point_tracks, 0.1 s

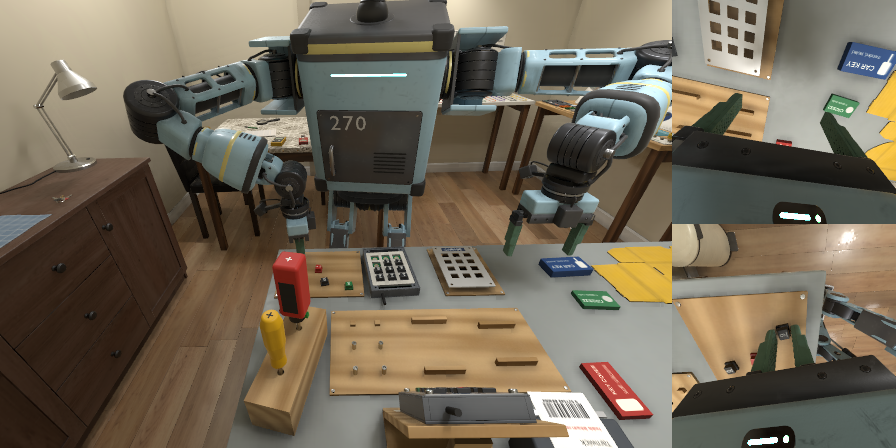R -91 76 799, 5 84 53, -17 -52 84, 21. L 410 49 617, 2 85 53, 100 -2 -1, 110. Base. Camera 510, -3 -85 -53
0: (294.8, 212.7, 0.735)
1: (300.7, 256.9, 0.782)
2: (299.6, 247.5, 0.817)
10: (559.5, 194.0, 0.554)
11: (570.3, 247.0, 0.616)
12: (505.4, 247.9, 0.618)
base: (0.000, 0.000, 0.000)

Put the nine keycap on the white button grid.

0: (294.8, 212.6, 0.735)
1: (300.6, 255.6, 0.786)
2: (299.7, 248.7, 0.812)
10: (559.6, 194.0, 0.554)
11: (570.4, 247.0, 0.616)
12: (505.5, 248.0, 0.618)
